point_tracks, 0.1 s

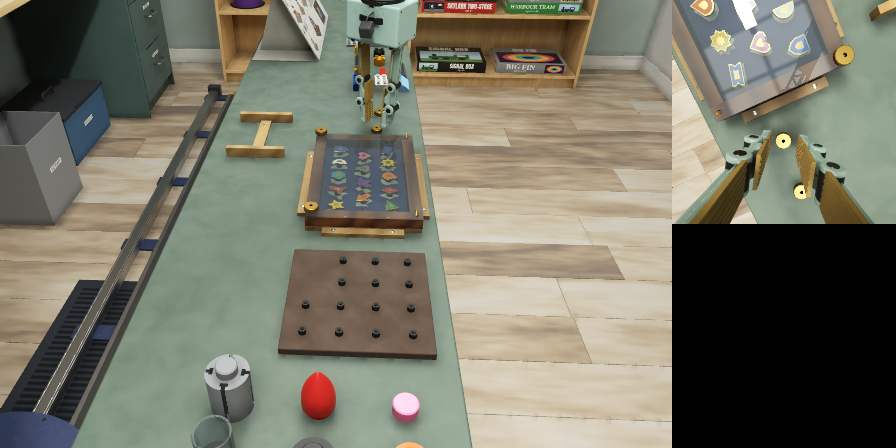R 89 -242 1234, 0 80 60, -82 -34 45, 37. Base. Camera 589, 0 -80 -60
0: (378.6, 58.1, 1.163)
1: (387.4, 115.2, 1.221)
2: (364.8, 108.5, 1.247)
base: (0.000, 0.000, 0.000)

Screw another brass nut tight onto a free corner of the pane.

0: (378.7, 64.8, 1.171)
1: (387.5, 121.1, 1.230)
2: (365.1, 114.4, 1.256)
